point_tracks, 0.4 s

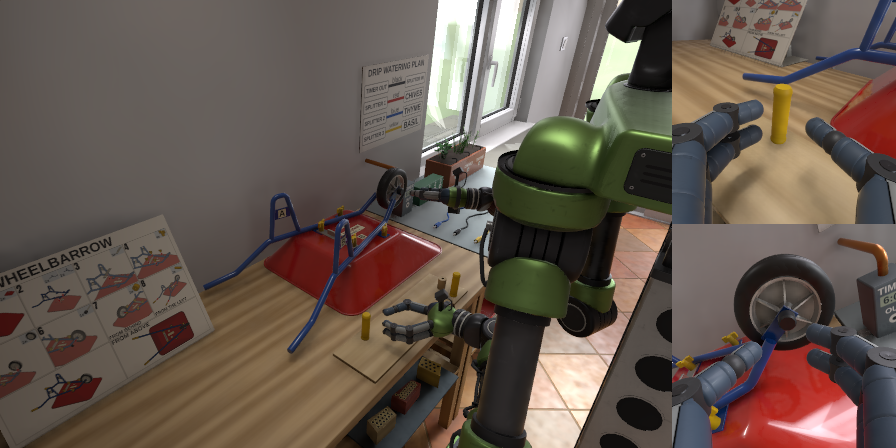R 251 -91 1295, -73 -14 67, 68 -2 73, 36, tips 0 -27 145, 12 26 147, -12 26 147. L 123 219 987, -99 4 12, 9 -48 87, 34, tips 0 27 145, 12 -25 147, -12 -25 147. Base. Camera 730, 1 -88 -48
0: (455.5, 196.3, 1.215)
1: (413.7, 192.2, 1.275)
2: (423.8, 192.9, 1.316)
3: (0.000, -0.027, 0.145)
4: (0.012, 0.026, 0.147)
5: (-0.012, 0.026, 0.147)
10: (442.6, 318.1, 0.972)
11: (388.6, 311.0, 1.011)
12: (389.1, 327.1, 0.963)
13: (0.000, 0.027, 0.145)
14: (0.012, -0.025, 0.147)
15: (-0.012, -0.025, 0.147)
base: (0.000, 0.000, 0.000)

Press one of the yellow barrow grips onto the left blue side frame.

0: (455.5, 196.4, 1.215)
1: (413.7, 192.3, 1.275)
2: (423.8, 193.0, 1.316)
3: (0.000, -0.027, 0.146)
10: (424.1, 319.1, 0.974)
11: (371.0, 311.8, 1.013)
12: (370.5, 327.7, 0.966)
